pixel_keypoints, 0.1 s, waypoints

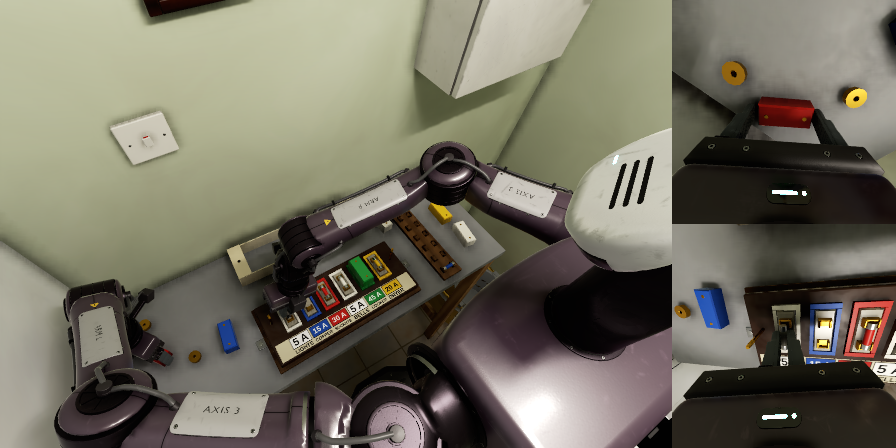R -119 208 845, -20 64 74, 84 -29 47, 9. L -436 304 828, -1 57 82, 93 31 -20, 82. Base. Camera 1734, 2 -57 -82

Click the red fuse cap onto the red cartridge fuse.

R455589501447629503454624498 L292667500334702500299678499 B500499500
